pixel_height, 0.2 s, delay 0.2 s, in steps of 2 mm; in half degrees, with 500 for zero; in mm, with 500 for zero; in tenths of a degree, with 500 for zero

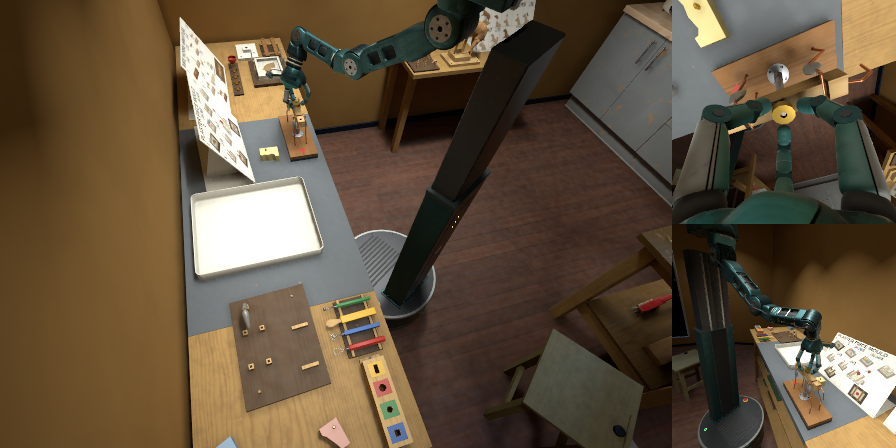R -112 865 1214, 5 100 8, 55 -10 83, 35, tips 0 -26 152, 23 13 153, -23 13 152. Base. Camera 1863, 5 82 57, 100 -6 0

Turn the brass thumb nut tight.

R295101499508399498499t500501500i500500500m500500500 B500500500
